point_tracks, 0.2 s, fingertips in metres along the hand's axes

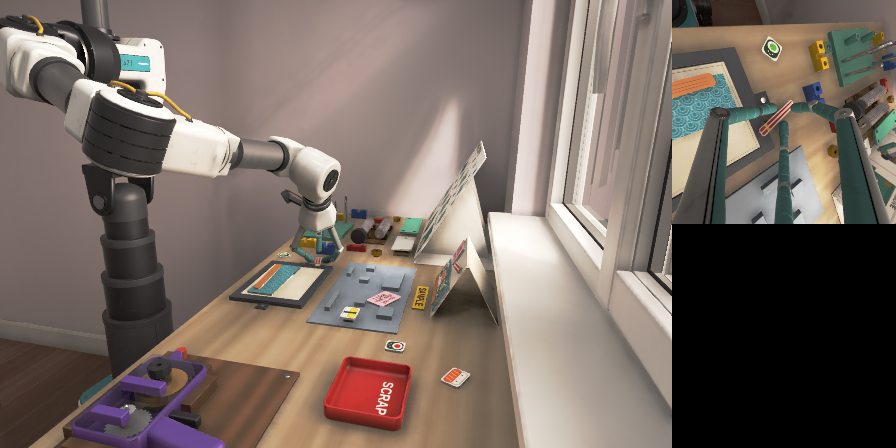R -44 77 1120, -2 61 79, 88 -36 30, 25, tips 0 -19 200, 16 9 200, -16 9 199. Base. Camera 395, -1 -96 -27
0: (316.6, 224.8, 1.025)
1: (309.0, 258.0, 1.114)
2: (325.4, 251.0, 1.127)
3 thumb: (0.000, -0.019, 0.200)
4 index: (0.016, 0.009, 0.200)
5 middle: (-0.016, 0.009, 0.199)
base: (0.000, 0.000, 0.000)

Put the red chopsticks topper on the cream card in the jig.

0: (316.6, 224.7, 1.025)
1: (310.9, 257.1, 1.115)
2: (323.6, 251.7, 1.125)
3 thumb: (0.000, -0.015, 0.200)
4 index: (0.012, 0.007, 0.200)
5 middle: (-0.012, 0.007, 0.199)
